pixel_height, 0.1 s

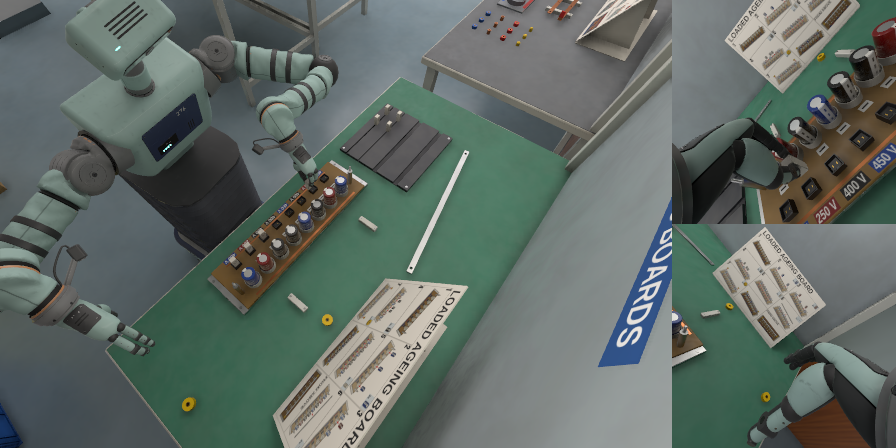R -403 602 97, 0 100 0, 84 0 -55, 81, tips 13 -10 103, 18 89 104, 3 90 105. L -102 736 519, 1 100 0, -76 0 65, 1, tips 13 -29 104, 14 -48 106, 6 -37 53. Base. Camera 832, -3 89 46, 100 3 0

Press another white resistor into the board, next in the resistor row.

R129329231500500500500t500500500i500500500m500500500 L290196095499499500499t502487495i502513495m500500500 B500500500
